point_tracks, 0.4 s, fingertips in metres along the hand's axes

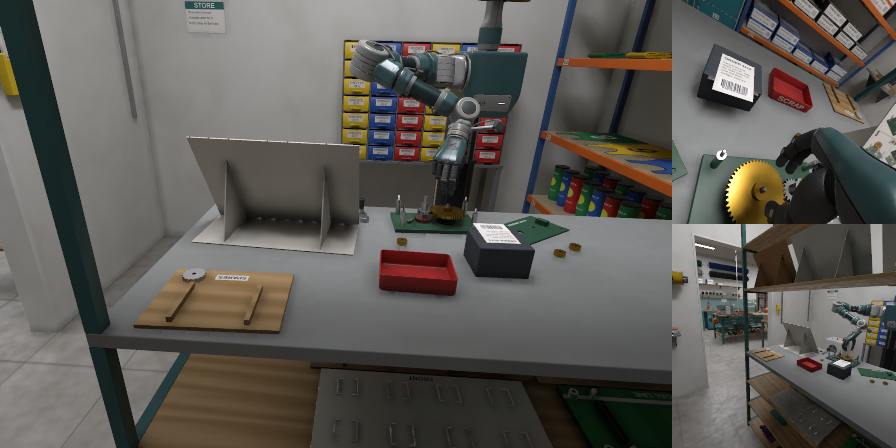R 326 -102 1128, -2 92 38, -50 32 -80, 40, tips 15 20 124, 24 74 125, 6 74 125, -10 41 66, -21 39 59. Base. Camera 455, 2 -92 -39
0: (455.7, 144.9, 1.081)
1: (452.6, 184.5, 1.152)
2: (446.9, 189.8, 1.104)
3 thumb: (0.015, 0.020, 0.124)
4 index: (0.024, 0.074, 0.125)
5 middle: (0.006, 0.074, 0.125)
6 ring: (-0.010, 0.041, 0.066)
7 little: (-0.021, 0.039, 0.059)
base: (0.000, 0.000, 0.000)

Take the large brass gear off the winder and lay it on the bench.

0: (454.7, 149.9, 1.085)
1: (451.7, 189.1, 1.155)
2: (446.0, 194.5, 1.107)
3 thumb: (0.015, 0.019, 0.124)
6 ring: (-0.010, 0.040, 0.065)
7 little: (-0.022, 0.039, 0.059)
